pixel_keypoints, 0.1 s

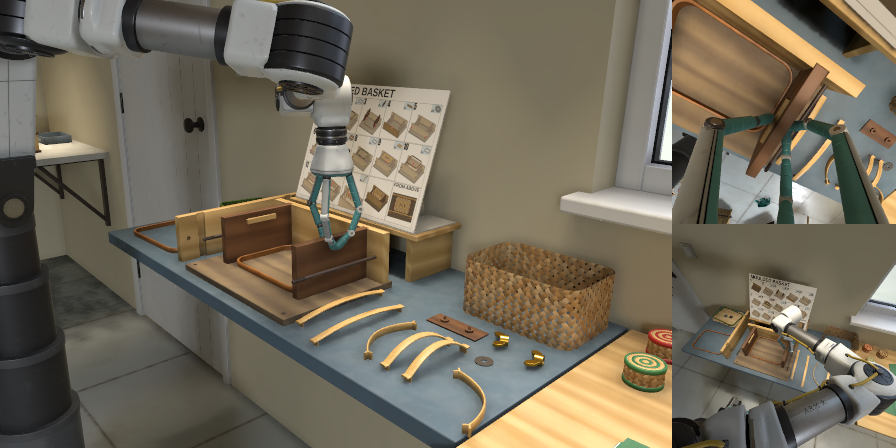R -5 41 1179, 2 96 27, 67 19 -72, 14, tips 0 -23 199, 2 8 196, -5 8 196. Base. Camera 483, 0 -96 -28

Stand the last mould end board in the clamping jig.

R497441501489524507506532495t500535486i475471482m526478484 B500500500
